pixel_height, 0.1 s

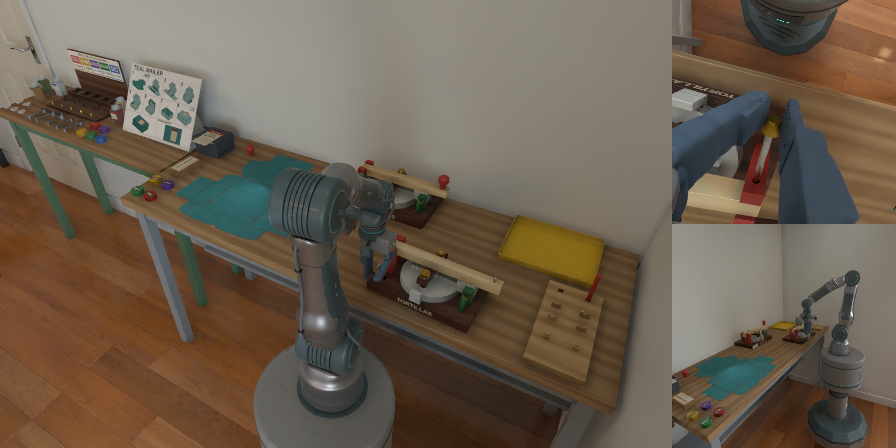R 70 884 905, -2 100 -3, -83 0 55, 16. Base. Camera 987, -1 62 78, 100 2 0

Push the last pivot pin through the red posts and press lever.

R371270103499500501484 B500500500
